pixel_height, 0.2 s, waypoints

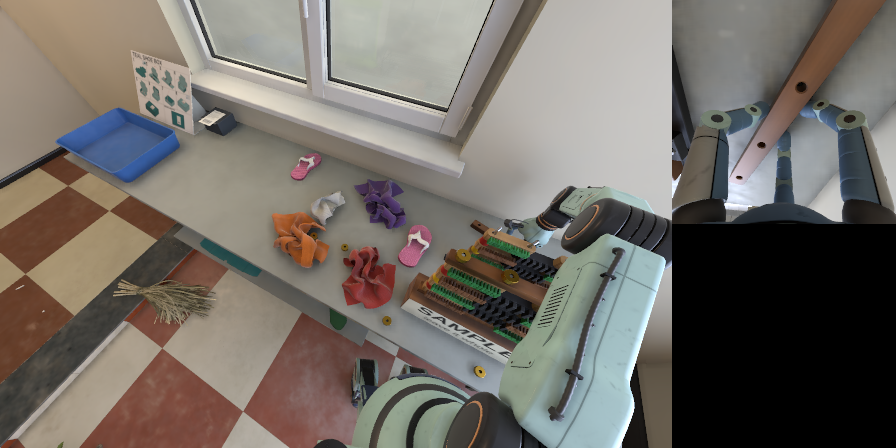R 653 756 396, -1 100 -1, 71 1 70, 39, tips 0 -27 147, 24 14 146, -24 14 147. Base. Camera 774, 0 84 55, 100 0 0

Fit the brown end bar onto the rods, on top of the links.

R514245018500500500498t500499499i495497500m499500500 B500500500
